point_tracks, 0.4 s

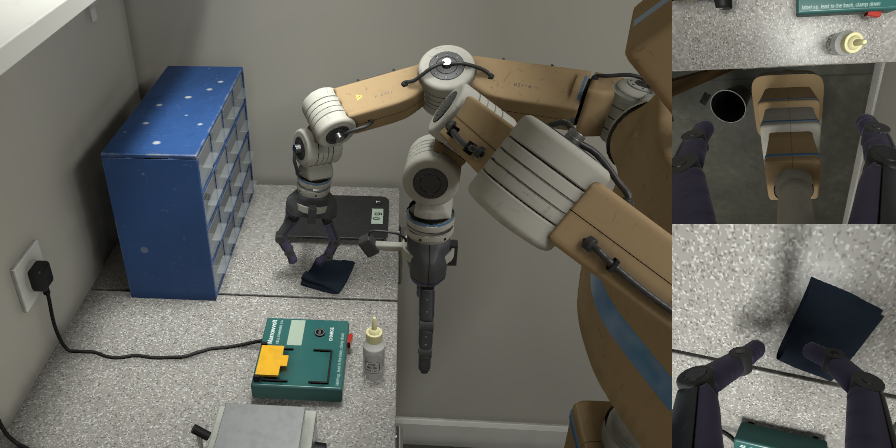R -55 63 1361, -10 84 54, 99 7 9, 34, tips 0 -26 146, 0 25 146. L 118 134 976, 2 84 54, 8 -54 84, 126, tips 0 75 146, 0 -74 147. Camera 836, -2 -84 -54
0: (311.0, 202.3, 1.296)
1: (291.1, 255.8, 1.359)
2: (320.0, 257.6, 1.363)
3: (0.000, -0.026, 0.146)
4: (0.000, 0.025, 0.146)
10: (426.9, 249.4, 0.911)
11: (421.5, 289.3, 1.037)
12: (423.6, 360.6, 0.915)
13: (0.000, 0.075, 0.146)
14: (0.000, -0.074, 0.147)

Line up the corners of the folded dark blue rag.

0: (317.6, 195.1, 1.282)
1: (289.3, 250.1, 1.339)
2: (333.5, 254.3, 1.343)
3: (0.000, -0.042, 0.146)
4: (0.000, 0.041, 0.146)
10: (426.7, 249.6, 0.911)
11: (421.2, 289.3, 1.037)
12: (423.3, 360.7, 0.915)
